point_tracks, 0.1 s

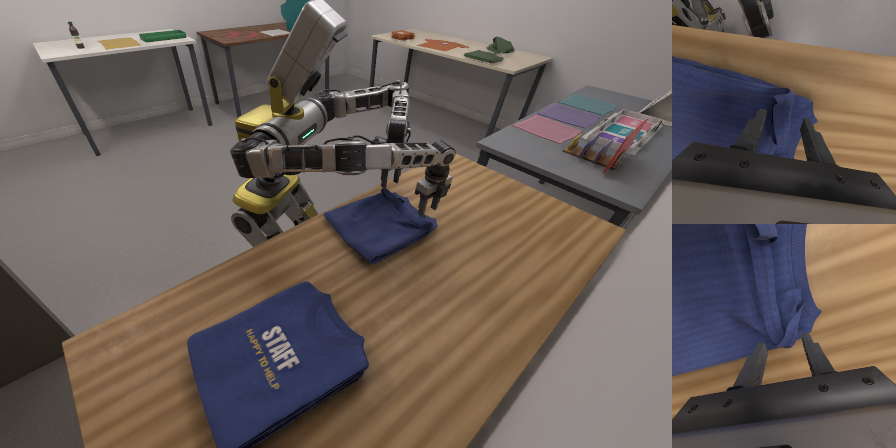R 307 -50 1064, 1 74 68, 83 -38 41, 49. L 201 -156 1183, 1 74 68, 83 -38 40, 49. Base. Camera 1540, 2 -76 -65
0: (434.2, 178.1, 0.983)
1: (419.4, 211.8, 1.050)
2: (434.2, 204.3, 1.078)
10: (392.9, 152.4, 1.102)
11: (396.1, 178.1, 1.197)
12: (381.9, 184.1, 1.169)
base: (0.000, 0.000, 0.000)

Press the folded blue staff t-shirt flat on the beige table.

0: (433.1, 176.9, 0.975)
1: (418.4, 210.8, 1.042)
2: (433.3, 203.2, 1.070)
10: (391.4, 150.8, 1.094)
11: (395.1, 176.7, 1.189)
12: (380.7, 182.9, 1.161)
